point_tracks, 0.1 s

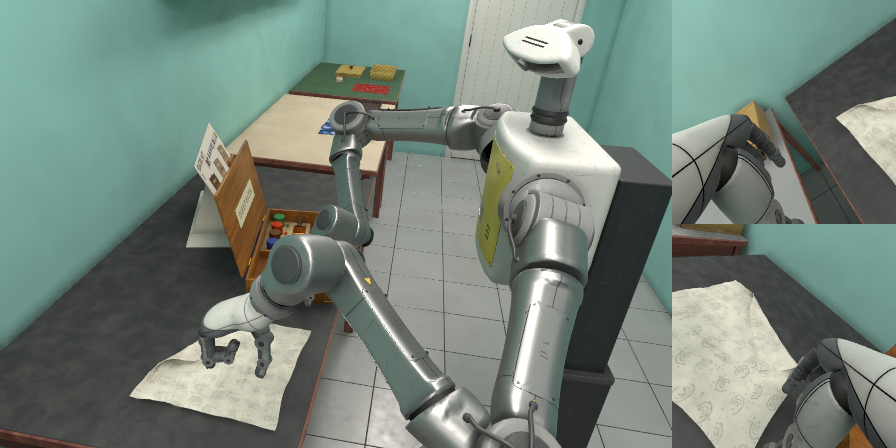R -109 190 1293, 1 90 43, -100 -1 4, 39, tips 12 11 134, 16 87 135, 7 47 80, -11 43 71. L -153 213 805, -4 88 47, 99 11 -11, 42, tips 12 -11 134, 17 -91 136, 6 -47 80, -11 -44 72. Base. Camera 868, 6 -89 -46
0: (288.1, 258.0, 1.241)
1: (302.4, 300.9, 1.292)
2: (278.2, 300.5, 1.294)
3: (0.012, 0.011, 0.134)
4: (0.016, 0.087, 0.135)
5: (0.007, 0.047, 0.080)
6: (-0.011, 0.043, 0.071)
10: (230.3, 298.8, 0.749)
11: (254.0, 365.6, 0.802)
12: (214.8, 360.1, 0.809)
13: (0.012, -0.011, 0.134)
14: (0.017, -0.091, 0.136)
15: (0.006, -0.047, 0.080)
16: (-0.011, -0.044, 0.072)
base: (0.000, 0.000, 0.000)

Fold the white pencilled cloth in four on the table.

0: (290.4, 259.0, 1.239)
1: (301.3, 302.1, 1.290)
2: (282.0, 301.1, 1.293)
3: (0.014, 0.021, 0.134)
4: (0.016, 0.082, 0.135)
5: (0.006, 0.047, 0.081)
10: (230.4, 315.4, 0.794)
11: (248.0, 377.1, 0.848)
12: (218.8, 372.4, 0.854)
13: (0.014, -0.021, 0.134)
14: (0.017, -0.081, 0.136)
